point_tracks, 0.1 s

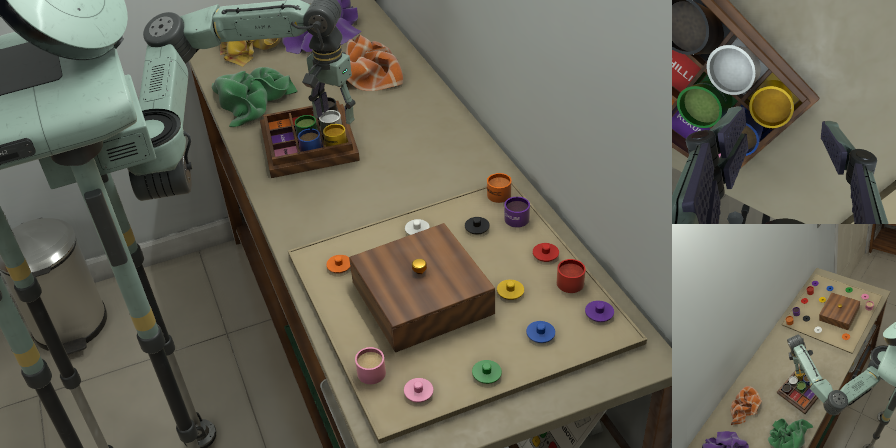R -2 -257 2072, 11 75 66, 81 31 -49, 68. Base. Camera 1290, -12 -75 -65
0: (328.2, 66.0, 1.994)
1: (318.7, 106.3, 2.094)
2: (350.0, 116.0, 2.051)
base: (0.000, 0.000, 0.000)

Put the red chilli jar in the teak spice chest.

0: (346.8, 72.7, 1.966)
1: (336.5, 113.2, 2.067)
2: (368.5, 123.1, 2.023)
